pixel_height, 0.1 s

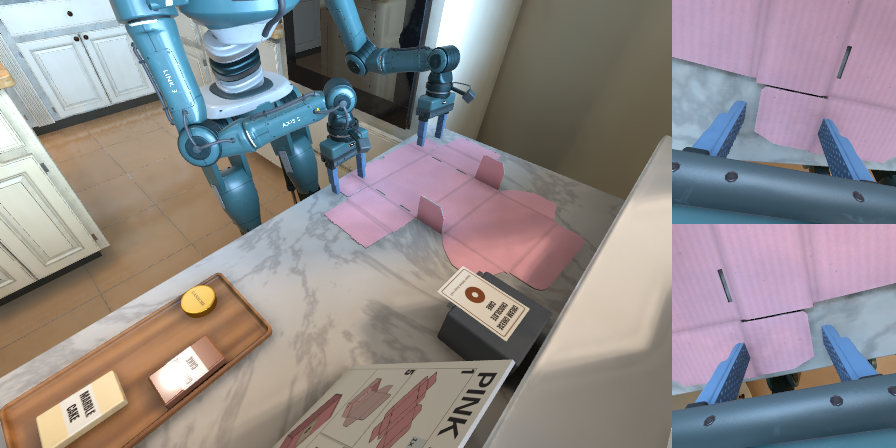R 36 486 663, 13 99 -3, -74 8 -66, 76. L 280 485 874, 1 99 -11, -75 -7 -65, 76. Base. Camera 511, 1 69 72, 100 -1 0

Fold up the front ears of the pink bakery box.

R348183013500500500500 L428140014500500500500 B500500500
